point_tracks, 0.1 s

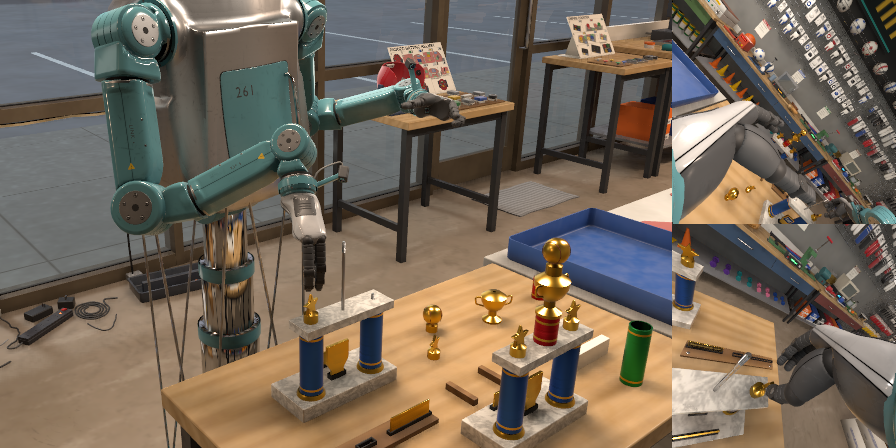R -37 88 1212, 2 94 34, 13 33 -93, 34, tips 15 22 124, 21 71 125, 4 72 125. L 209 -247 1610, -37 30 -88, -92 -27 30, 96, tips 15 12 123, 21 -106 124, 4 -106 125. Base. Camera 781, 1 -93 -36
0: (309.9, 207.4, 1.172)
1: (310.8, 269.7, 1.237)
2: (314.2, 282.7, 1.187)
3: (0.015, 0.022, 0.124)
4: (0.021, 0.071, 0.125)
5: (0.004, 0.072, 0.125)
10: (443.2, 102.5, 1.715)
11: (405.1, 105.0, 1.627)
12: (455.3, 117.0, 1.593)
13: (0.015, 0.012, 0.123)
14: (0.021, -0.106, 0.124)
15: (0.004, -0.106, 0.125)
base: (0.000, 0.000, 0.000)

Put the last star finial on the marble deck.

0: (301.0, 196.3, 1.160)
1: (304.9, 262.1, 1.220)
2: (312.1, 272.4, 1.169)
3: (0.014, 0.022, 0.124)
10: (443.1, 102.4, 1.715)
11: (404.9, 104.9, 1.627)
12: (455.2, 117.0, 1.593)
